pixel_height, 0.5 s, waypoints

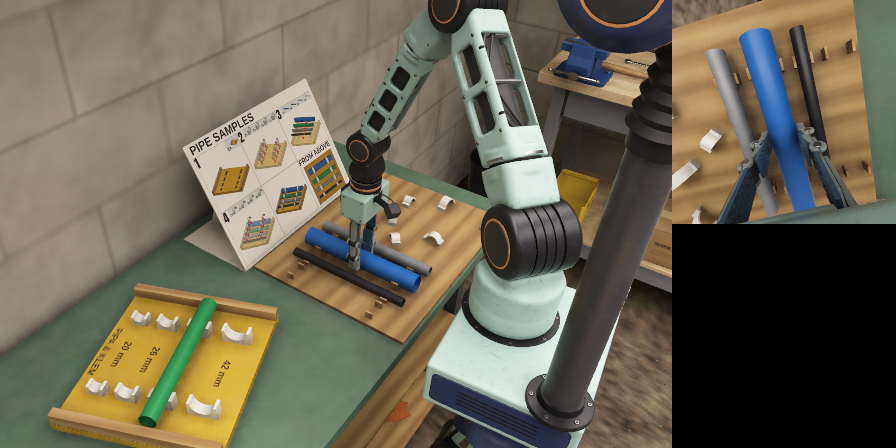R 76 901 1060, 0 100 0, -57 0 -82, 40. Base. Camera 943, 1 61 79, 100 -2 0

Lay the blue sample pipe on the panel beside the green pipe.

R348247092500517499491 B500500500
